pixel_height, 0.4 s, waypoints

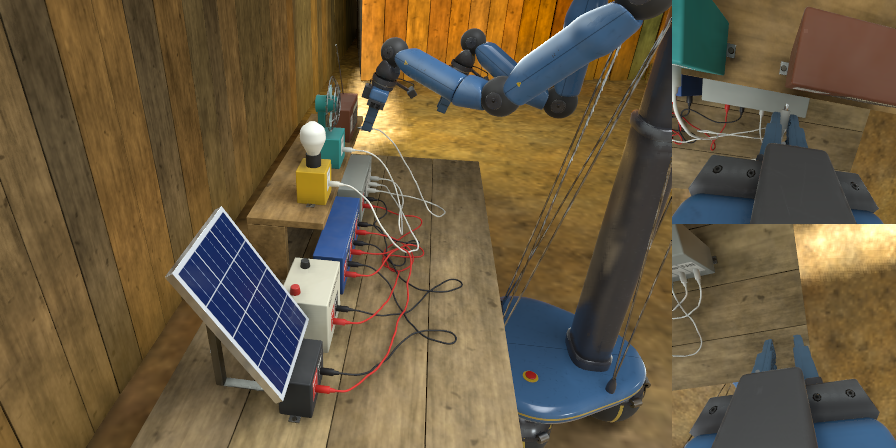R 346 557 1674, -32 94 5, 16 0 99, 28. L 90 543 1468, -30 95 5, 16 0 99, 12. Base. Camera 769, 0 51 86, 100 1 0

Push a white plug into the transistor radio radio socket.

R441106212 L362123221500500500488 B500500500
